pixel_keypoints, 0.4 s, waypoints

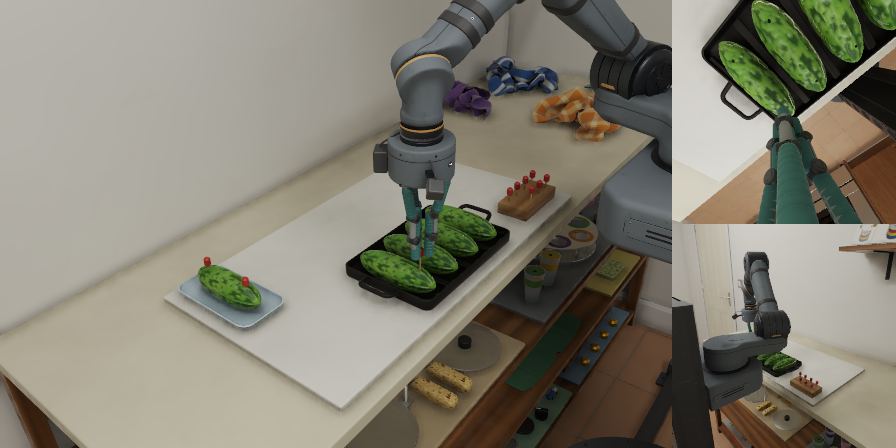R 138 40 1030, 6 85 53, 65 -44 62, 10. Base. Camera 671, -6 -86 -51

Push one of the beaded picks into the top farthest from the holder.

R583448505578549506587538503
